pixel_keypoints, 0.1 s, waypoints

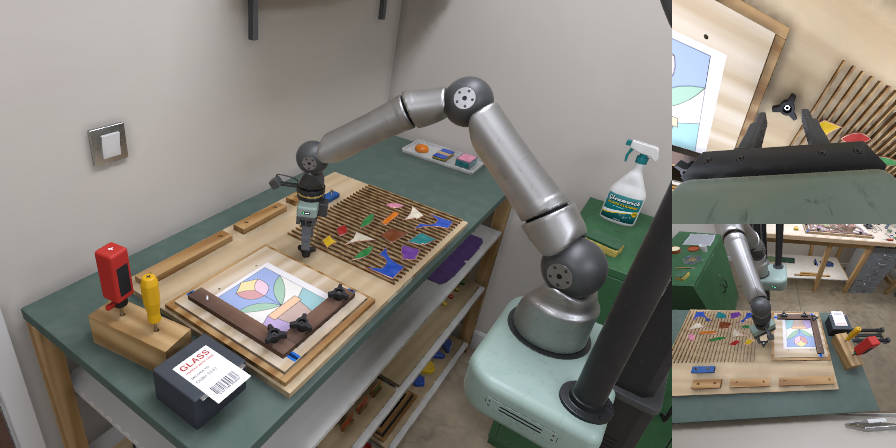R -72 38 1276, -8 85 51, 10 -51 86, 50. Base. Camera 762, 8 -86 -51

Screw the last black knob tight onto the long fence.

R472474513468547512472524512 B500500500
